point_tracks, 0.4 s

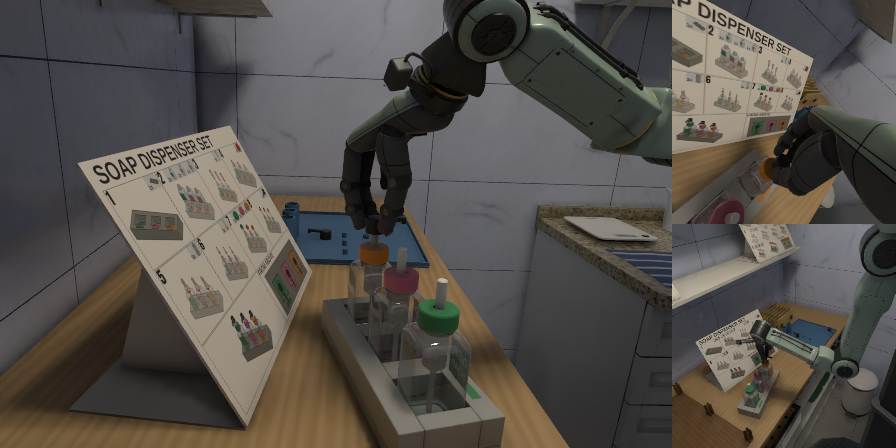R 51 -8 610, -3 96 28, -57 -24 79, 17, tips 20 37 148, 32 73 150, 6 75 149, -13 52 67. Base. Camera 341, 4 -96 -28
0: (380.1, 121.1, 0.577)
1: (384.6, 220.3, 0.596)
2: (366.0, 213.4, 0.625)
3: (0.020, 0.037, 0.148)
4: (0.032, 0.073, 0.150)
5: (0.006, 0.075, 0.149)
6: (-0.013, 0.052, 0.067)
base: (0.000, 0.000, 0.000)

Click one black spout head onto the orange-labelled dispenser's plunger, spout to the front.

0: (380.9, 121.9, 0.577)
1: (387.4, 221.8, 0.593)
2: (365.2, 213.6, 0.628)
3: (0.020, 0.033, 0.148)
4: (0.032, 0.079, 0.149)
5: (0.006, 0.080, 0.149)
6: (-0.013, 0.052, 0.068)
